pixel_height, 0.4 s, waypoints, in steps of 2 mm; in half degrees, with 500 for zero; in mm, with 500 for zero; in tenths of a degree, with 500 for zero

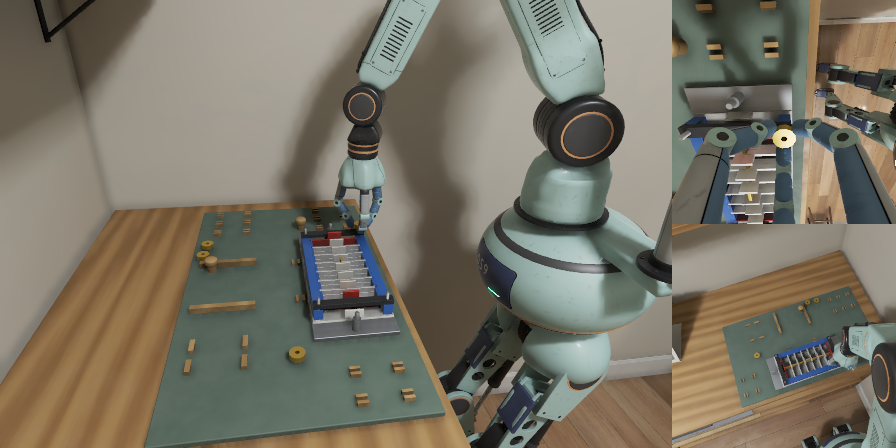R 58 427 818, 1 100 0, 92 -1 -40, 20, tips 0 -18 147, 16 9 147, -16 9 146. Base. Camera 1353, 1 47 88, 100 -2 0

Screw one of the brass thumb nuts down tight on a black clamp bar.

R359222463500535500483t500510495i486492492m515492493 B500500500
